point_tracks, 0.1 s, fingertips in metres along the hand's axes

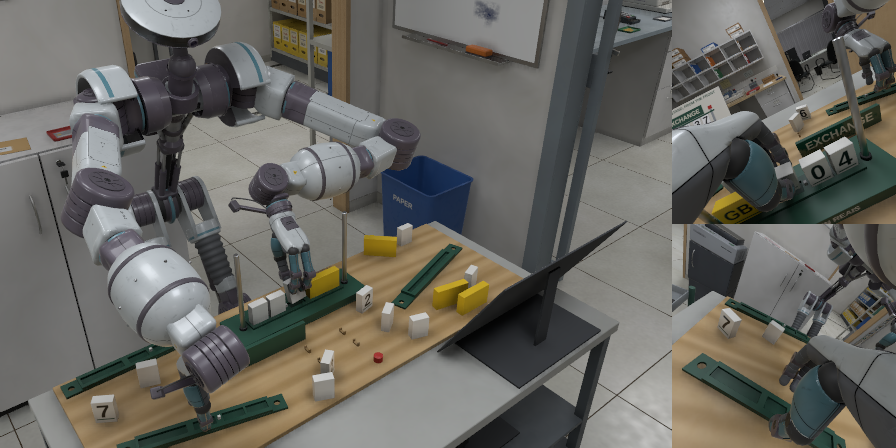R -259 354 1223, -1 85 52, -40 -48 78, 48, tips 21 24 153, 30 92 154, 6 92 155. L -104 142 1518, 4 96 26, -60 -19 78, 14, tips 22 -40 153, 30 -74 154, 6 -75 154. Base. Camera 988, 0 -86 -51
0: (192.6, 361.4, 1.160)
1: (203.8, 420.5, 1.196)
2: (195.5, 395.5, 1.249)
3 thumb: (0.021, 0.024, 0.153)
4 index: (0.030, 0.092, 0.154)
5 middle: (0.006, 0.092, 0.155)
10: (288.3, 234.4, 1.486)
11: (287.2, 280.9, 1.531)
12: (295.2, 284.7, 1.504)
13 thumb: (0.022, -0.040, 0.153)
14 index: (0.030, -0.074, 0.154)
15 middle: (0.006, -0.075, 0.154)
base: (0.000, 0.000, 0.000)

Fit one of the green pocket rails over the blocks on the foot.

0: (192.5, 361.4, 1.160)
1: (203.7, 420.5, 1.196)
2: (195.4, 395.4, 1.249)
4 index: (0.030, 0.093, 0.154)
10: (288.5, 237.2, 1.490)
11: (289.0, 284.4, 1.529)
12: (293.6, 286.6, 1.514)
13 thumb: (0.024, -0.060, 0.146)
14 index: (0.029, -0.061, 0.149)
15 middle: (0.006, -0.069, 0.151)
